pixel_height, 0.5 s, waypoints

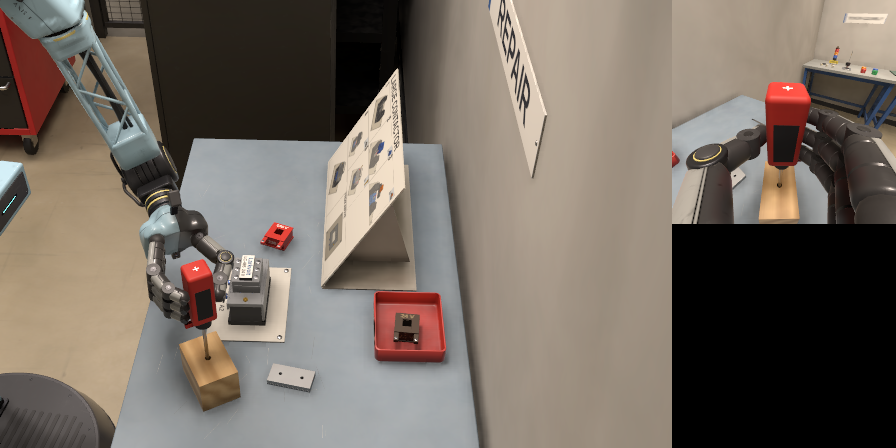R -213 967 930, 40 26 -88, -91 -2 -42, 36, tips 0 -31 175, 30 29 178, 0 29 178, -30 29 178. Base. Camera 1186, 1 66 75, 100 -1 0

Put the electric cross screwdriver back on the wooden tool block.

R200316168500500500485t500520493i500488497m500487496r500486496 B500500500
